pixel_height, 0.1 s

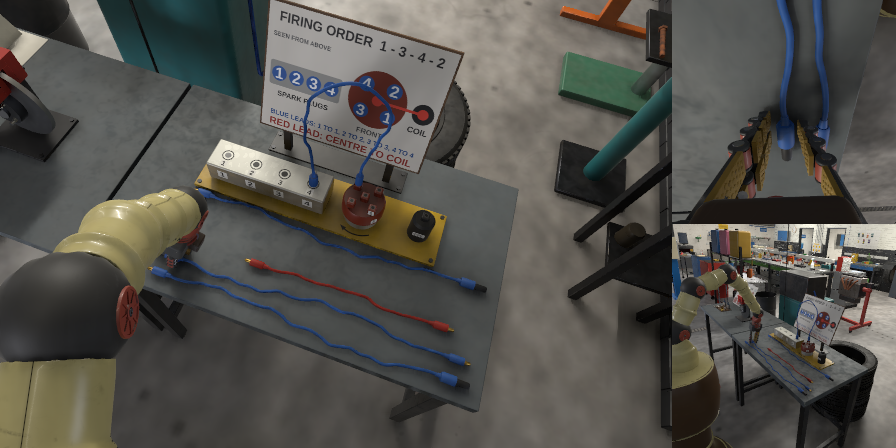R -303 966 421, -28 95 10, -34 -1 -94, 30. Base. Camera 993, 6 88 47, 100 -7 0

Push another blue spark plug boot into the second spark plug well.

R177254025500500500470 B500500500
